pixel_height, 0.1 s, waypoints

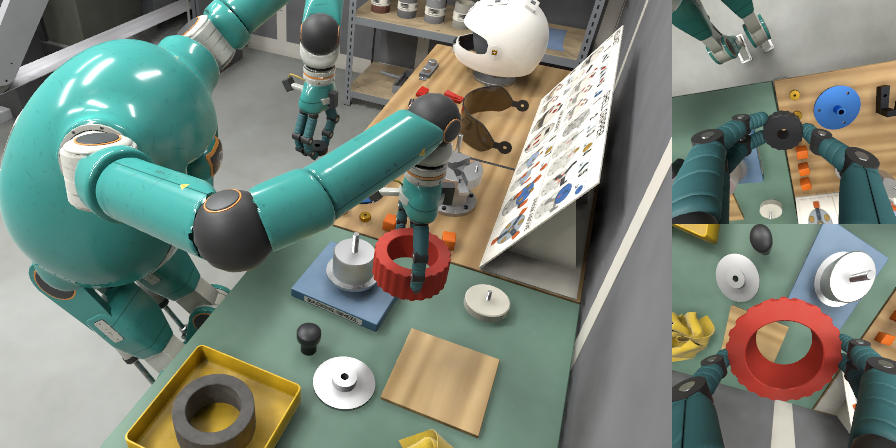R 146 601 676, 1 100 0, -1 0 100, 112, tips 0 -65 146, 12 63 147, -12 64 147. L -11 623 1023, 0 100 1, 59 -1 81, 34, tips 0 26 145, 12 -25 146, -12 -25 146. Base. Camera 800, 3 63 78, 100 -4 0

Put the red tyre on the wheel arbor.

R392231204500500501485t500527502i500478502m500478502 L316145176500500500486t500477491i500518494m500518494 B500500500
